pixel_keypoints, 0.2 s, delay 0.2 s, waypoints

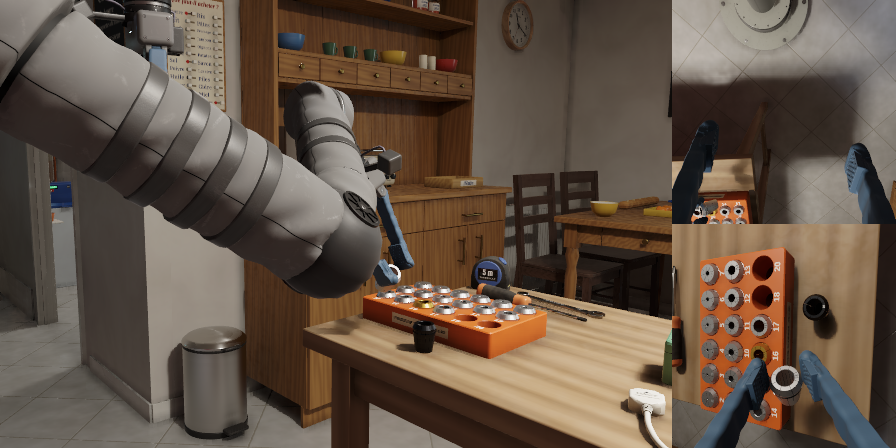R 86 66 851, 44 87 19, -57 44 -69, 31. L -261 -126 815, -1 99 13, -49 -12 87, 124. Camera 286, 1 -99 -14

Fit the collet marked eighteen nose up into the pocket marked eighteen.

R529461504580551490570571494 L314238500
